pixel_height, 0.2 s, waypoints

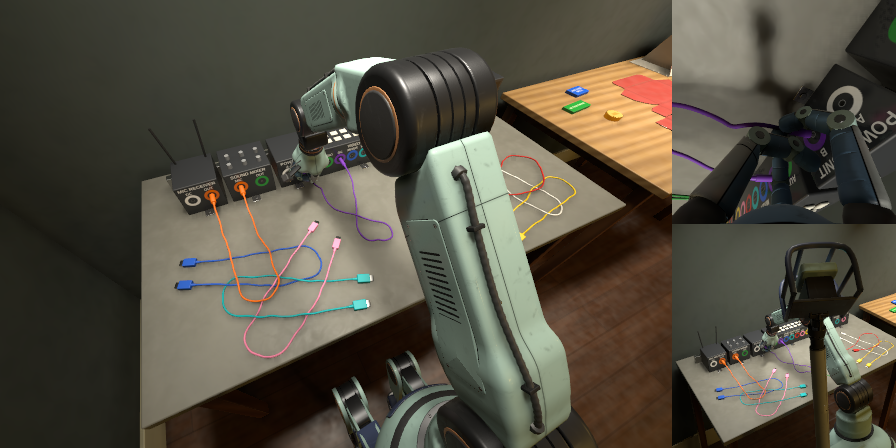R -76 548 588, -11 96 26, -37 -28 89, 14, tips 0 29 101, 8 -1 129, -8 -1 129. Base. Camera 589, 0 79 61, 100 0 0

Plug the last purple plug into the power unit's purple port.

R308177042500500500501t500500500i483500488m517500488 B500500500
